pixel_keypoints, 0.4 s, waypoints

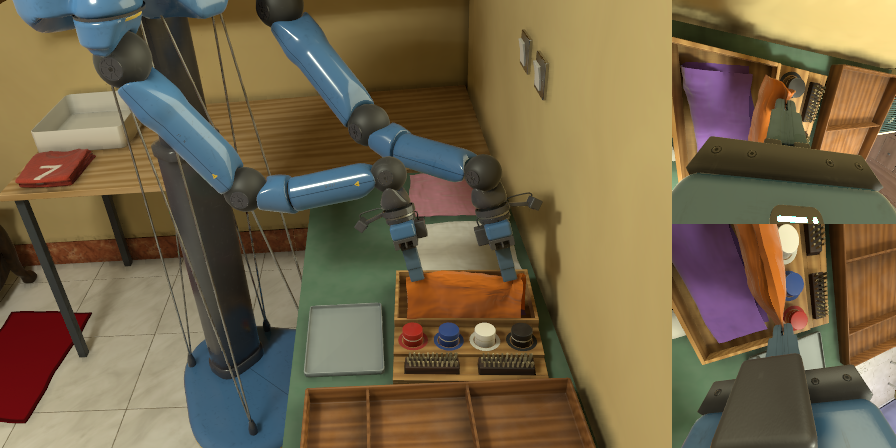R 172 107 1403, 28 94 19, -13 23 -96, 2. L 363 105 1377, 29 94 20, -12 24 -96, 2. Base. Camera 1798, -9 -84 -54

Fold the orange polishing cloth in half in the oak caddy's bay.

R564498499579574497579578501 L657495499671578501671574496 B500500500
